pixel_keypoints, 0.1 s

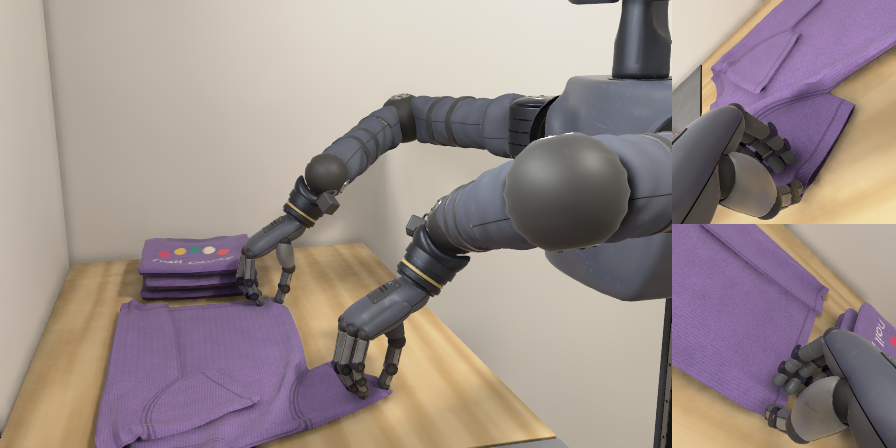R -111 120 1275, 1 97 23, -98 6 -20, 17, tips 15 31 125, 21 63 125, 4 63 125, -12 61 122, -27 65 109. L 42 192 956, 1 97 23, 98 -6 20, 16, tips 15 -30 125, 21 -61 126, 4 -61 126, -12 -63 122, -27 -64 109. Base. Camera 1226, -2 -97 -23

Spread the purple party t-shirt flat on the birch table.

R430504501440608500424611502t500505500i500495500m500496500r500495499l500495500 L533597501543733500523737502t500494500i500506500m500506500r500505500l500505500 B500500500
